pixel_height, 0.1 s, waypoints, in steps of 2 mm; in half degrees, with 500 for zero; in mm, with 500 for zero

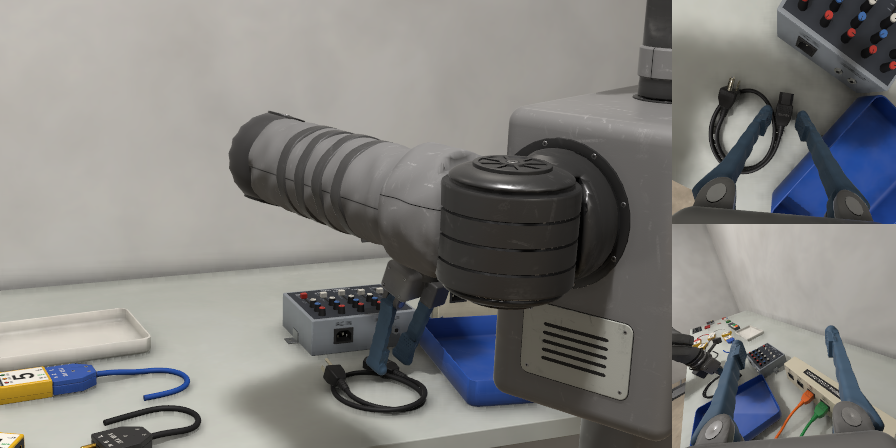R 373 308 1700, -96 7 28, 28 2 96, 124. L 90 575 1483, -23 94 24, 72 0 70, 38. Camera 1446, 1 25 97, 100 -2 0

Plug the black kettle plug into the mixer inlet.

R573145569 L389359433501500501500
